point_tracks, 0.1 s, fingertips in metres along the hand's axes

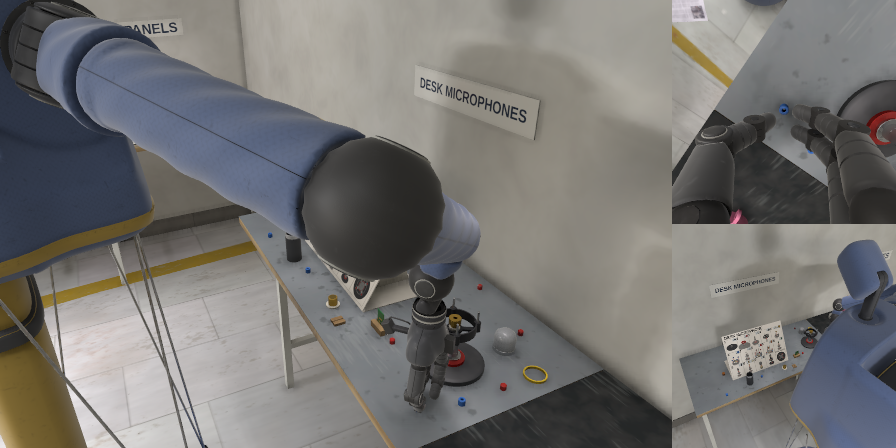R 168 327 1012, 2 89 45, 48 -40 78, 20, tips 0 -22 177, 15 20 178, -15 20 178. Base. Camera 797, -3 -89 -45
0: (425.8, 344.2, 0.959)
1: (418.7, 400.5, 0.997)
2: (426.0, 386.9, 1.028)
3 thumb: (0.000, -0.022, 0.177)
4 index: (0.015, 0.020, 0.178)
5 middle: (-0.015, 0.020, 0.178)
base: (0.000, 0.000, 0.000)

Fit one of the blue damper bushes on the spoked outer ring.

0: (425.3, 346.2, 0.962)
1: (418.4, 402.3, 1.001)
2: (425.6, 388.6, 1.032)
3 thumb: (0.000, -0.022, 0.176)
4 index: (0.015, 0.021, 0.178)
5 middle: (-0.015, 0.021, 0.178)
